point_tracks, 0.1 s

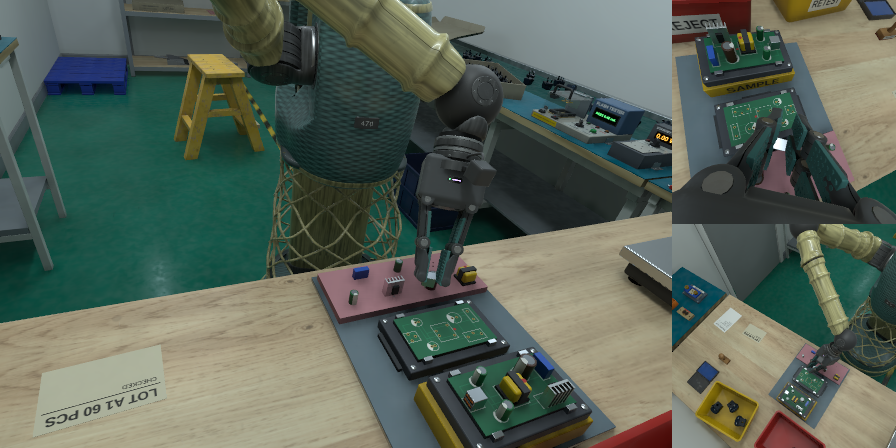R 129 60 547, -20 98 0, -97 -20 10, 16. Camera 441, 11 -82 -56
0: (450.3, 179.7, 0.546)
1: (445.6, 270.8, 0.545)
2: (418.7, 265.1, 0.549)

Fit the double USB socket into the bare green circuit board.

0: (433.0, 190.6, 0.522)
1: (437.1, 285.1, 0.523)
2: (421.9, 284.8, 0.520)
